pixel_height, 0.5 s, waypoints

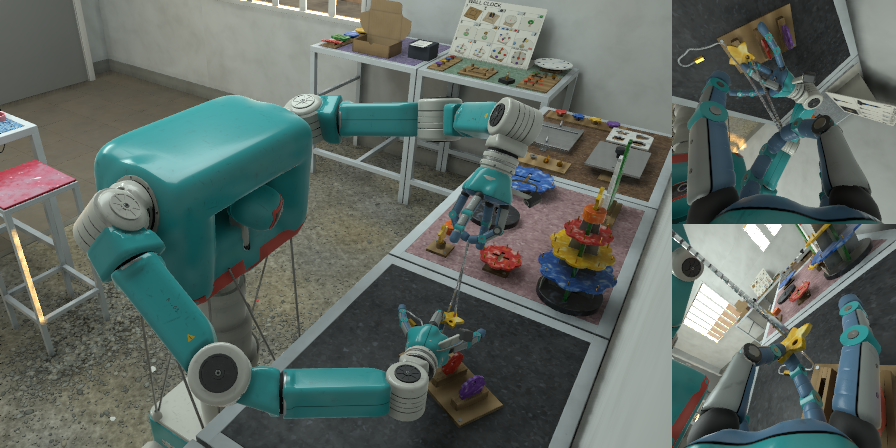R 221 720 814, 41 11 90, -4 99 -10, 0, tips 0 -7 122, 77 0 122, 0 7 123, -76 0 122. L 243 533 808, -32 84 -43, 80 0 -60, 0, tips 0 4 113, 76 0 122, 0 -6 113, -75 0 122. Base. Camera 817, 2 53 85, 100 -3 0

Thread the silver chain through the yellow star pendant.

R441318104500500500499t500513491i501500500m500478484r500500500 L467240284500500500501t500492493i500500500m500512491r499500500 B500500500
